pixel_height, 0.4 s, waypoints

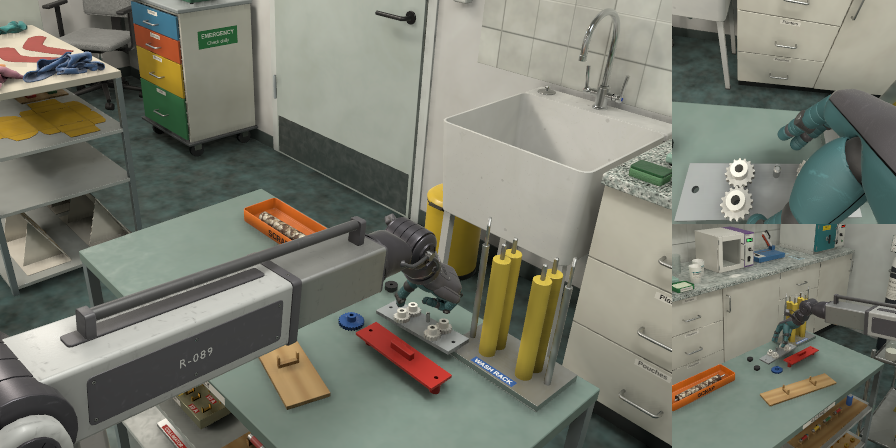R 178 746 1038, -25 91 33, 94 14 31, 72, tips 15 4 122, 24 91 123, 6 91 123, -9 31 79, -18 32 70. Base. Camera 818, 1 49 87, 100 -2 0

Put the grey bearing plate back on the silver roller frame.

R421303061470465469501t500500500i500500500m500500500r500500499l501500500 B500500500
